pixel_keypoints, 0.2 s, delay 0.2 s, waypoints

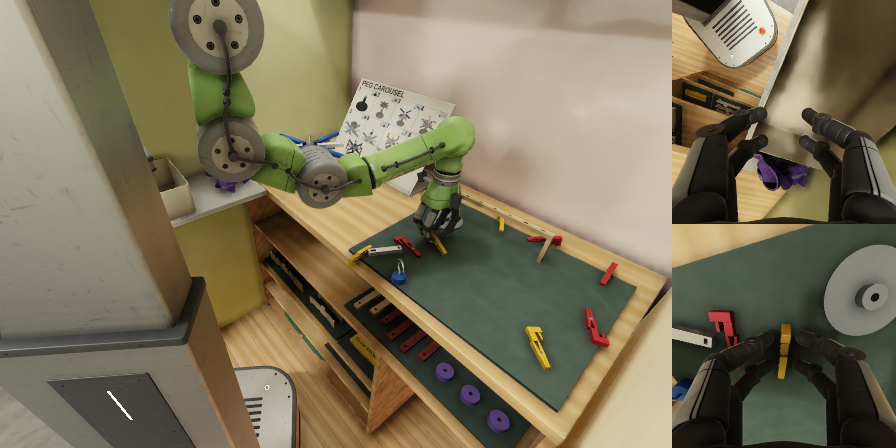R 252 20 840, 0 80 60, 89 -27 36, 24, tips 18 -19 147, 18 21 147, -18 17 146, -18 -20 147. L -522 -135 857, 5 74 67, -87 -29 39, 38, tips 18 27 147, 18 -27 147, -18 -27 147, -18 27 147. Base. Camera 558, 0 -80 -60

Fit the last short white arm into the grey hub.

R601435468584504466599493476t500499500i500500500m500501500r500500500 L279358500t500500500i500500500m500500500r500500500 B500500500
